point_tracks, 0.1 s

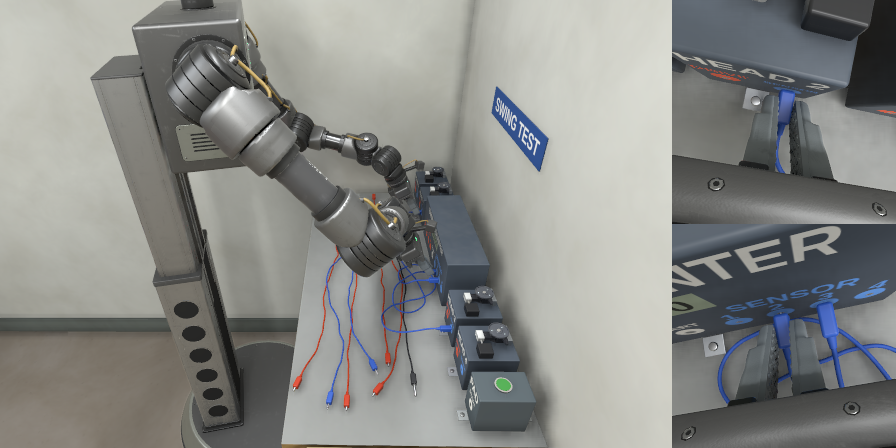R 255 123 1165, 60 67 43, -3 56 -83, 11. L 267 -49 1421, 53 71 46, -3 56 -83, 11. Base. Camera 1590, -3 -83 -56
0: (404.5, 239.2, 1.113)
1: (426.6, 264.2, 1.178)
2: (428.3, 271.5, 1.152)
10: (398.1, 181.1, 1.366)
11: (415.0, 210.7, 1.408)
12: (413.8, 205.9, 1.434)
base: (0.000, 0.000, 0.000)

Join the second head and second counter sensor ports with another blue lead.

0: (408.8, 239.4, 1.114)
1: (431.7, 265.4, 1.173)
2: (432.9, 270.1, 1.156)
10: (401.4, 181.5, 1.366)
11: (418.5, 209.9, 1.412)
12: (417.7, 206.7, 1.429)
